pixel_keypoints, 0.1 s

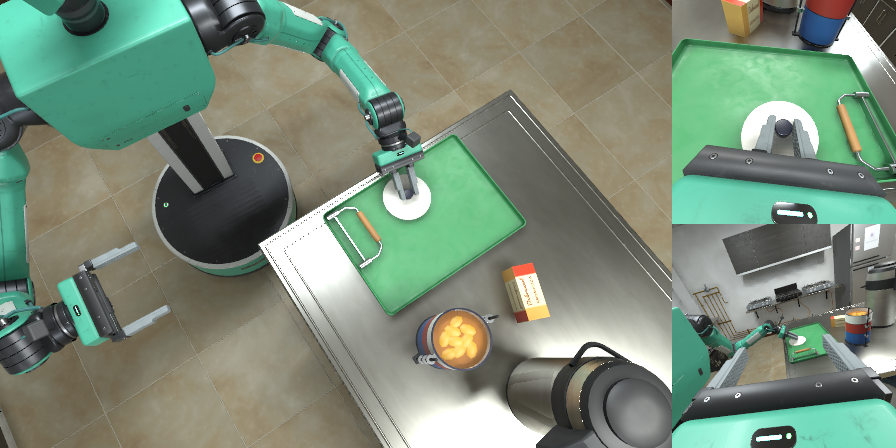R -317 93 748, 86 -46 21, 50 85 -17, 110. L 179 -78 1109, 32 88 36, -92 38 -11, 25. Base. Camera 1085, 0 -29 -96

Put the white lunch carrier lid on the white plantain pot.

R241635500295531500328632500 L559375476569447478576443475 B500500500
